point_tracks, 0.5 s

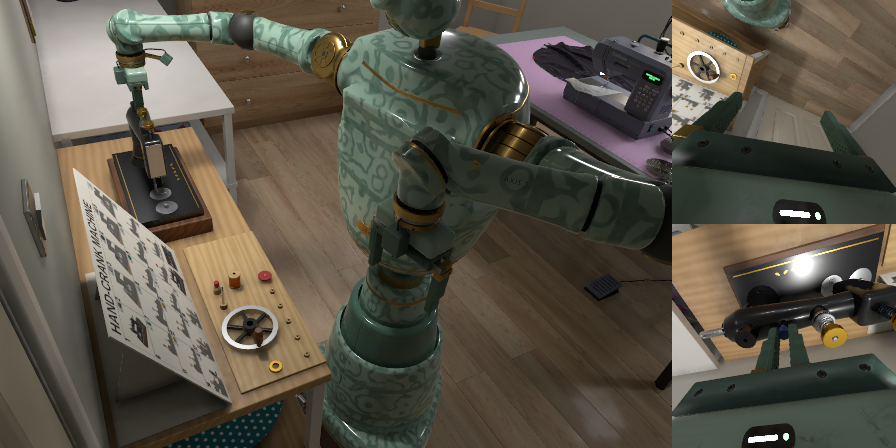R -522 -308 1384, -9 78 62, 46 58 -67, 14. L 101 84 791, -7 77 63, 64 52 -57, 110. Base. Camera 940, 7 -77 -63
0: (131.4, 63.3, 1.310)
1: (137.1, 104.4, 1.395)
2: (139.7, 109.9, 1.373)
10: (414.7, 216.7, 0.715)
11: (433.1, 304.6, 0.754)
12: (372.3, 254.5, 0.828)
base: (0.000, 0.000, 0.000)

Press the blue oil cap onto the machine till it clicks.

0: (131.8, 65.5, 1.313)
1: (137.7, 106.8, 1.397)
2: (139.9, 111.4, 1.378)
10: (414.7, 216.8, 0.715)
11: (433.1, 304.8, 0.754)
12: (372.3, 254.7, 0.828)
